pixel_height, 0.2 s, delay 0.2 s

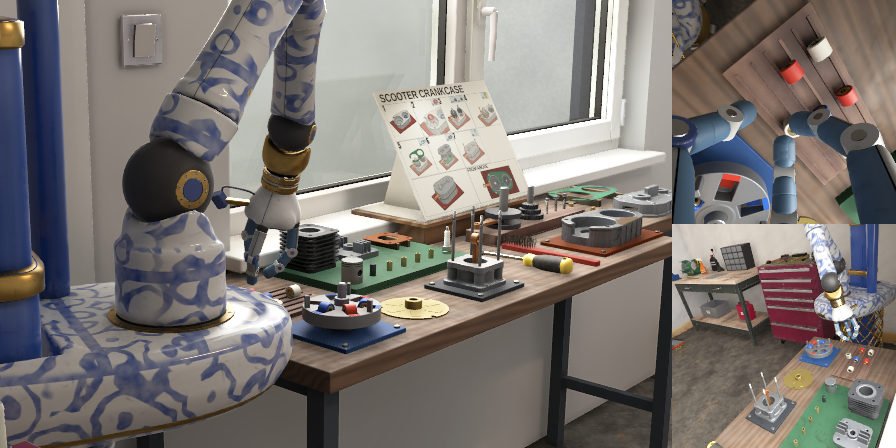R -119 480 1778, -21 96 20, 31 -13 94, 24, tips 0 -33 147, 12 7 146, -12 7 147. Base. Camera 567, 0 22 98, 100 -1 0

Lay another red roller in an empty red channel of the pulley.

R247273073493532509500t500499500i500500500m500500500 B500500500
